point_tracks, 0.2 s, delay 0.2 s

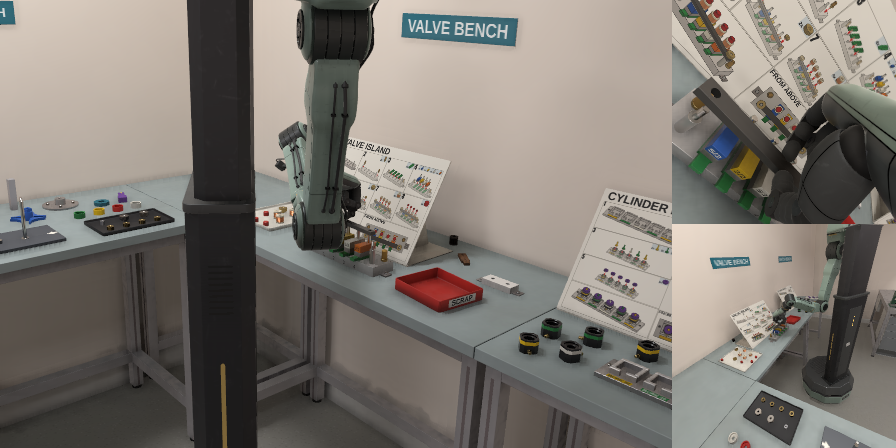R 19 -4 1810, 16 98 10, 74 -19 64, 5, tips 22 39 128, 24 71 130, 8 54 76, -14 52 67. Base. Camera 666, 3 -95 -31
0: (334.8, 176.0, 1.798)
1: (338.8, 222.2, 1.802)
2: (345.7, 220.4, 1.818)
3: (0.022, 0.039, 0.128)
4: (0.024, 0.071, 0.130)
5: (0.008, 0.054, 0.076)
6: (-0.014, 0.052, 0.067)
base: (0.000, 0.000, 0.000)

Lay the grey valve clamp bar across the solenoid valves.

0: (338.0, 179.0, 1.799)
1: (343.1, 225.0, 1.804)
2: (348.7, 223.5, 1.817)
3: (0.023, 0.046, 0.125)
4: (0.025, 0.063, 0.126)
5: (0.008, 0.053, 0.076)
6: (-0.014, 0.051, 0.067)
